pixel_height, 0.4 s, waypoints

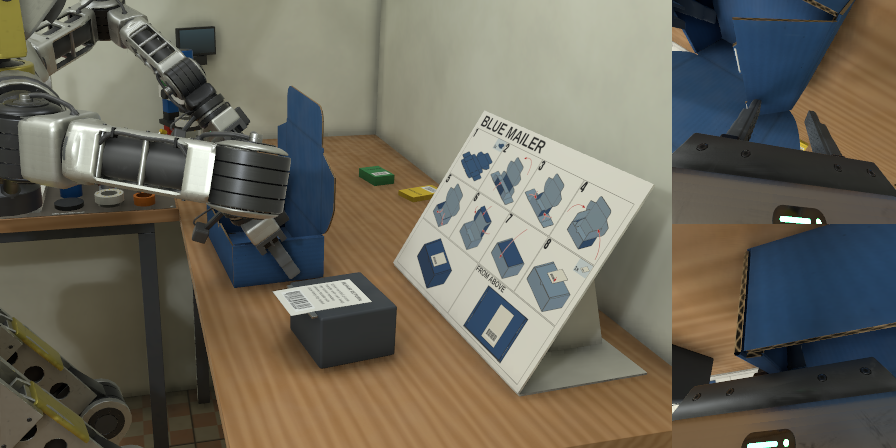R -65 503 1140, 50 85 18, -33 0 95, 9. L -138 403 1353, 62 78 -12, -30 37 88, 62. Base. Camera 527, 1 35 94, 100 -2 0

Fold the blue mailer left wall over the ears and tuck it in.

R289269020500500498491 L257190086501500500504 B500500500
